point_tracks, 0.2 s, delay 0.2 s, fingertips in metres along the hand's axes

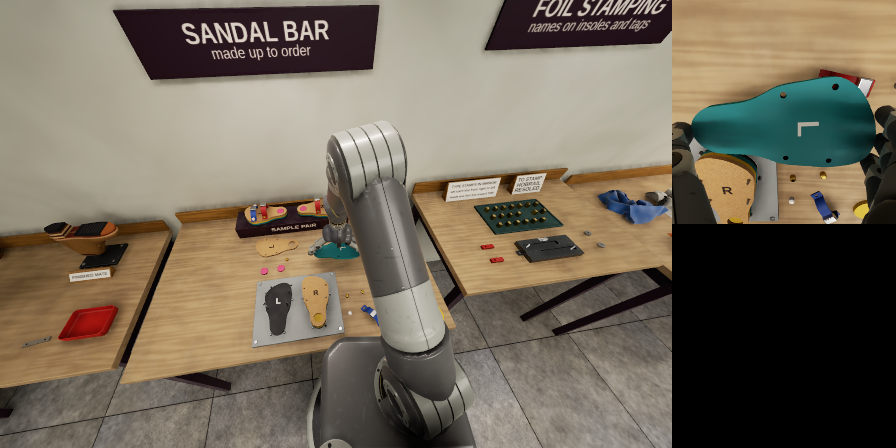R 5 113 938, 0 64 77, 100 -6 6, 152, tips 0 -109 165, 30 104 169, 0 109 166, -30 104 169. Base. Camera 1701, 0 -65 -76
0: (336.4, 232.5, 0.846)
1: (315.6, 251.5, 0.933)
2: (356.5, 248.5, 0.943)
3 thumb: (0.000, -0.109, 0.165)
4 index: (0.030, 0.104, 0.169)
5 middle: (0.000, 0.109, 0.166)
6 ring: (-0.030, 0.104, 0.169)
base: (0.000, 0.000, 0.000)

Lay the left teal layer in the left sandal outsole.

0: (316.3, 248.1, 0.800)
1: (299.1, 276.5, 0.859)
2: (335.7, 254.3, 0.924)
3 thumb: (0.000, -0.105, 0.167)
5 middle: (0.000, 0.102, 0.170)
